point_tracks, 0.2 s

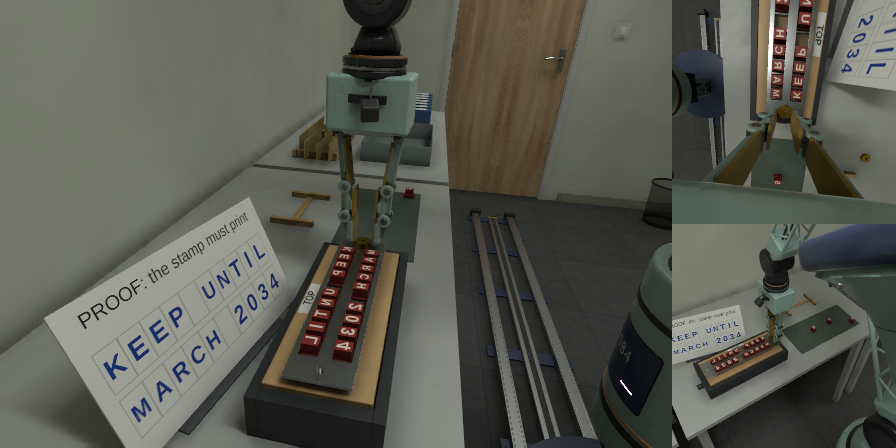R 47 5 692, -2 90 43, -96 -14 23, 28. Base. Camera 413, 3 -90 -43
0: (368.2, 155.3, 0.640)
1: (378.4, 228.3, 0.686)
2: (349.6, 224.3, 0.698)
base: (0.000, 0.000, 0.000)

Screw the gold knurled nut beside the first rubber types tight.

0: (365.5, 155.3, 0.640)
1: (375.7, 226.0, 0.694)
2: (346.6, 226.3, 0.690)
